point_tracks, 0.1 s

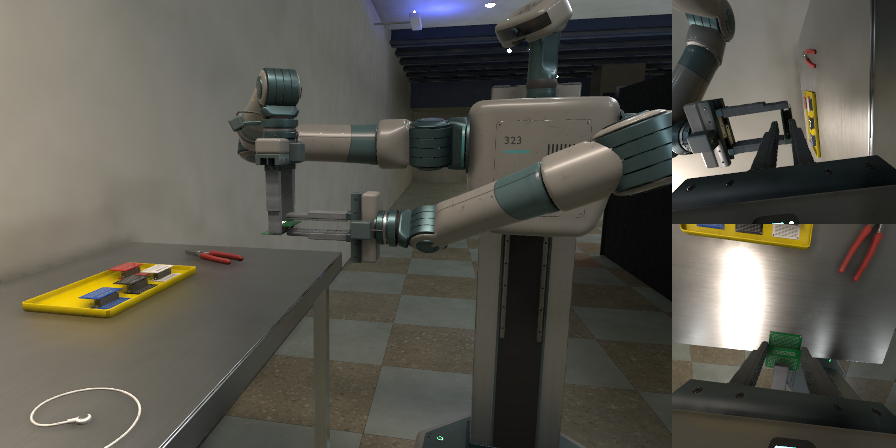R -106 1 915, 0 99 17, 25 -17 95, 59. L -82 0 907, -97 -4 25, 1 99 17, 19. Camera 274, 0 -99 -17
0: (279.6, 161.9, 0.894)
1: (273.4, 226.9, 0.877)
2: (288.0, 220.2, 0.952)
10: (353.2, 225.4, 0.877)
11: (293.2, 233.0, 0.910)
12: (292.8, 213.0, 0.903)

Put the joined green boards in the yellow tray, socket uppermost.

0: (278.0, 162.0, 0.895)
1: (272.6, 226.5, 0.882)
2: (285.7, 220.6, 0.949)
10: (353.3, 225.3, 0.877)
11: (293.3, 232.9, 0.910)
12: (292.8, 213.0, 0.904)
